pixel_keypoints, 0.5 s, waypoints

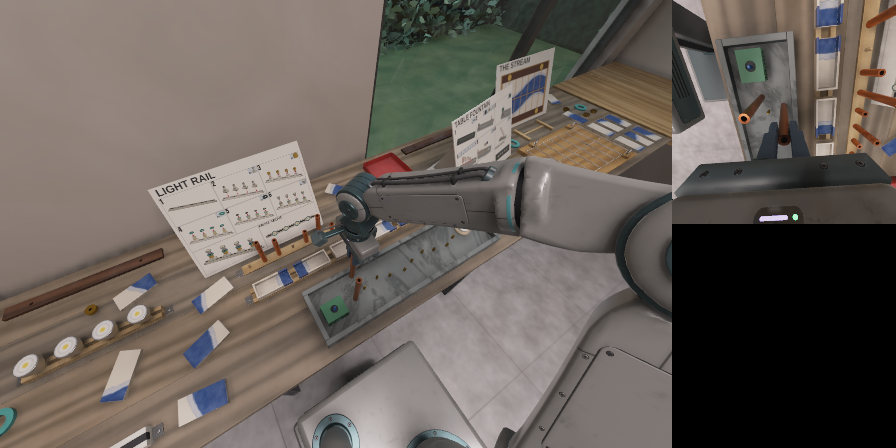R 45 84 609, 0 59 81, -49 -71 51, 16. Base. Head 60 54. Camera 717, 0 -58 -81

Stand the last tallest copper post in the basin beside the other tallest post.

R539523466536568475530555469 B500500500
